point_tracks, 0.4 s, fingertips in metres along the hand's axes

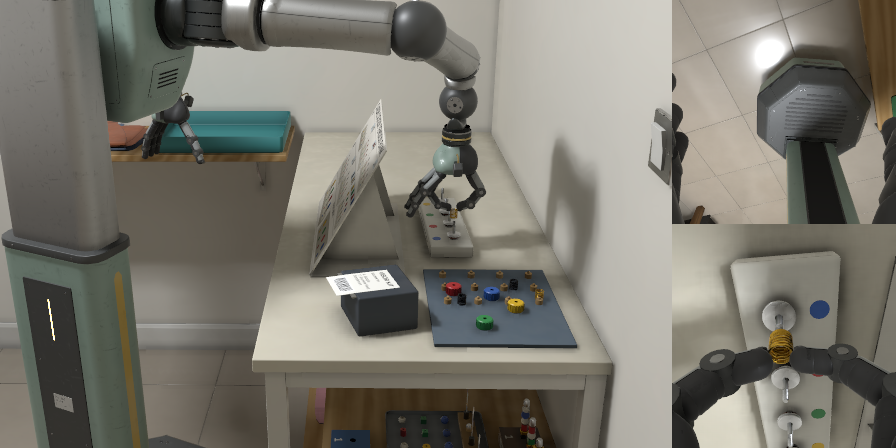R 246 -29 1762, 1 93 37, -100 1 0, 9, tips 0 -16 129, 23 91 137, 0 11 131, -23 92 137. L -402 -175 2090, 1 93 37, 90 16 -41, 126, tips 0 76 145, 23 -74 147, 0 -74 147, -23 -74 147. Base. Camera 721, -1 -93 -37
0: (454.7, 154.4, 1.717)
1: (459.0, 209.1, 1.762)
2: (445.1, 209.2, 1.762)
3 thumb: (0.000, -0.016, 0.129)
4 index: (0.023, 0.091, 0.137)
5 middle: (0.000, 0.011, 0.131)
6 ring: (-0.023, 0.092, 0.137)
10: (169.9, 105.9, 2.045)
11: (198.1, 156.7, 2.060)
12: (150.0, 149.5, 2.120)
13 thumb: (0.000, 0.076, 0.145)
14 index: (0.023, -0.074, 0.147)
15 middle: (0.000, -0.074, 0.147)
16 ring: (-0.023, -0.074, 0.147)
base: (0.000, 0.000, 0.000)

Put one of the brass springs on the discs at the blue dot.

0: (455.1, 157.0, 1.720)
1: (457.2, 211.5, 1.764)
2: (447.7, 211.6, 1.765)
3 thumb: (0.000, -0.014, 0.128)
4 index: (0.023, 0.092, 0.137)
5 middle: (0.000, 0.008, 0.129)
6 ring: (-0.023, 0.091, 0.137)
10: (169.8, 105.9, 2.046)
11: (198.1, 156.7, 2.060)
12: (150.0, 149.6, 2.120)
